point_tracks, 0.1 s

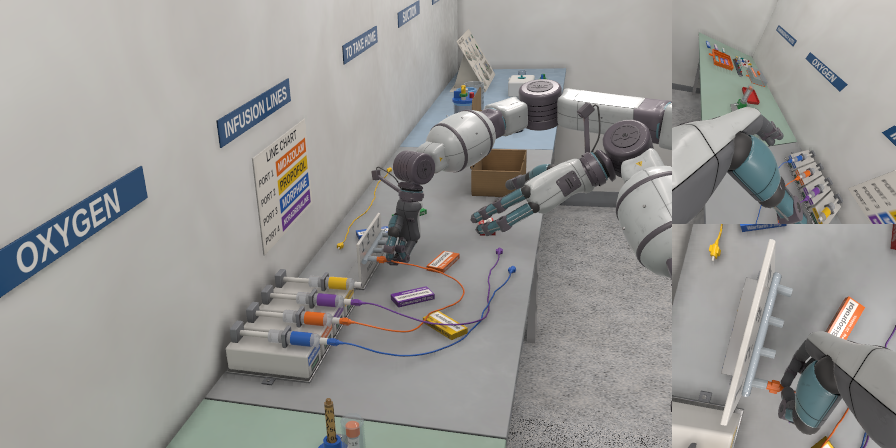R 138 98 1944, -41 84 -35, 42 52 75, 0, tips 20 47 134, 28 66 136, 9 55 83. L 309 -42 1440, -64 23 73, 56 -51 65, 119, tips 21 13 152, 30 -130 154, 6 -130 154. Base. Camera 907, -7 -92 -38
0: (406.3, 221.9, 1.986)
1: (387.1, 259.2, 1.937)
2: (389.9, 262.9, 1.952)
3: (0.020, 0.047, 0.134)
4: (0.028, 0.066, 0.136)
5: (0.009, 0.055, 0.083)
10: (550.5, 184.2, 1.352)
11: (512.0, 183.6, 1.485)
12: (481.0, 219.2, 1.394)
13: (0.021, 0.013, 0.152)
14: (0.030, -0.130, 0.154)
15: (0.006, -0.130, 0.154)
base: (0.000, 0.000, 0.000)

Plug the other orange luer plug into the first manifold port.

0: (404.8, 224.0, 1.998)
1: (384.9, 258.4, 1.939)
2: (387.6, 262.9, 1.953)
3: (0.025, 0.053, 0.132)
4: (0.029, 0.059, 0.132)
5: (0.009, 0.056, 0.083)
10: (549.5, 184.5, 1.352)
11: (511.1, 183.9, 1.485)
12: (480.1, 219.6, 1.395)
